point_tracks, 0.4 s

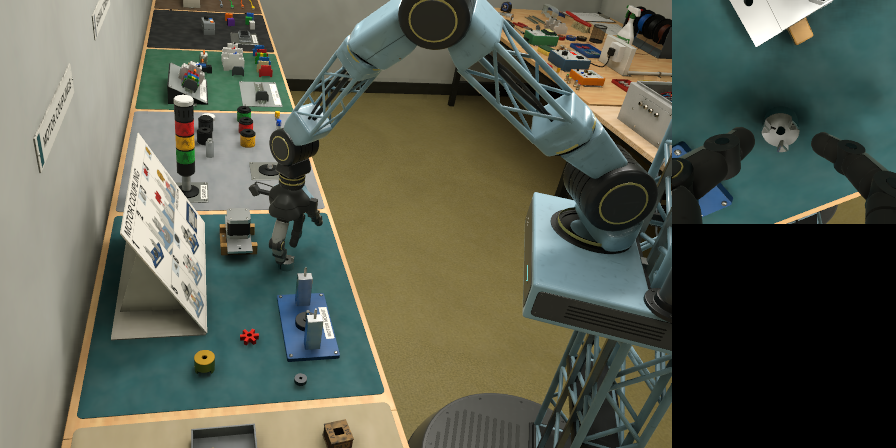R -117 56 1487, -9 83 54, 35 -48 80, 51, tips 0 -39 176, 30 125 157, 0 36 178, -30 125 157. Camera 930, 10 -83 -55
0: (289.4, 203.9, 1.422)
1: (280.5, 253.6, 1.458)
2: (292.7, 238.6, 1.516)
3: (0.000, -0.039, 0.176)
4: (0.030, 0.125, 0.157)
5: (0.000, 0.036, 0.178)
6: (-0.030, 0.125, 0.157)

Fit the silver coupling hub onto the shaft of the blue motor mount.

0: (287.7, 215.4, 1.436)
1: (281.1, 261.7, 1.482)
2: (289.1, 251.6, 1.520)
3: (0.000, -0.026, 0.174)
4: (0.030, 0.119, 0.162)
5: (0.000, 0.018, 0.175)
6: (-0.030, 0.119, 0.162)
